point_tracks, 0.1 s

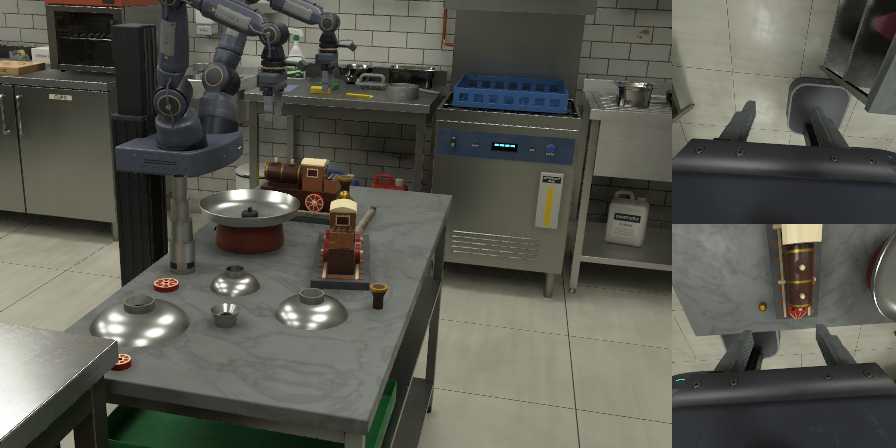R -177 -307 2149, -3 95 31, -23 29 -93, 78. L -30 -494 2740, -3 95 31, -22 29 -93, 68. Base. Camera 1441, 3 -95 -31
0: (272.7, 71.2, 2.112)
1: (277.6, 111.5, 2.194)
2: (267.1, 117.1, 2.104)
10: (327.6, 51.7, 2.703)
11: (323.7, 87.3, 2.699)
12: (329.4, 84.2, 2.781)
base: (0.000, 0.000, 0.000)

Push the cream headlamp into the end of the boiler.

0: (272.5, 71.4, 2.110)
1: (277.4, 111.7, 2.193)
2: (266.8, 117.4, 2.102)
10: (327.4, 51.6, 2.701)
11: (323.6, 87.2, 2.697)
12: (329.3, 84.1, 2.779)
base: (0.000, -0.026, 0.002)
